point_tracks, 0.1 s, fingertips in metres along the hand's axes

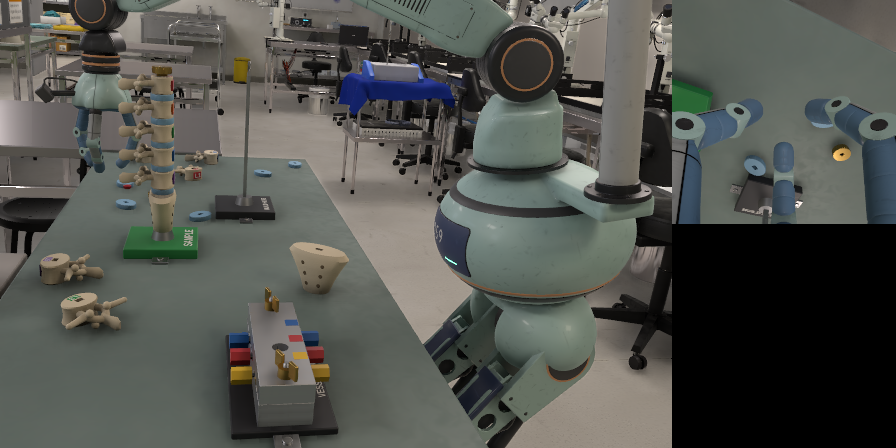R -398 -109 1122, -8 95 31, -5 -31 95, 38, tips 0 -27 147, 23 14 147, -24 13 147. Base. Camera 378, 8 -95 -31
0: (101.0, 88.9, 1.085)
1: (98.3, 163.4, 1.094)
2: (108.1, 155.9, 1.149)
3 thumb: (0.000, -0.027, 0.147)
4 index: (0.023, 0.014, 0.147)
5 middle: (-0.024, 0.013, 0.147)
base: (0.000, 0.000, 0.000)

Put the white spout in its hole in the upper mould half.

0: (112.0, 86.4, 1.122)
1: (109.4, 158.4, 1.132)
2: (119.1, 151.2, 1.187)
3 thumb: (0.000, -0.028, 0.147)
5 middle: (-0.023, 0.013, 0.147)
